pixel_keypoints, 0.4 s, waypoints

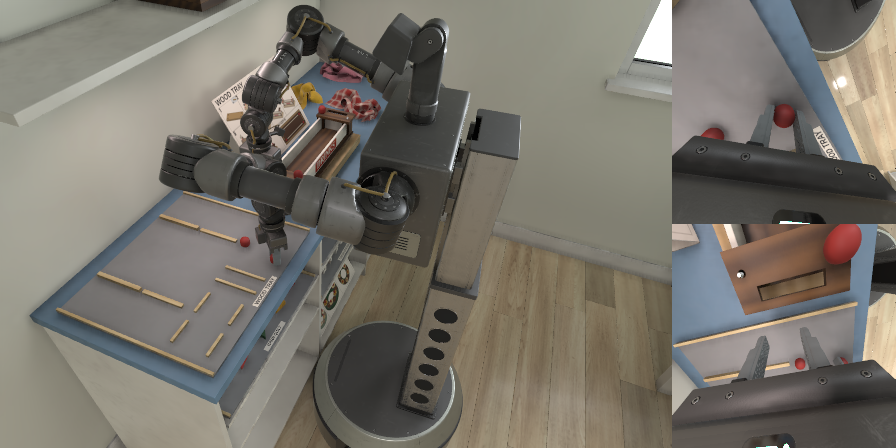R -217 -127 1340, -3 73 68, 92 28 -26, 44. L -172 92 1264, -3 74 67, 38 63 -68, 28. Base. Camera 948, 3 -74 -67

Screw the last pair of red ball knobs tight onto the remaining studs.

R422383493416430494435439494 L435496492439548500436541485 B500500500
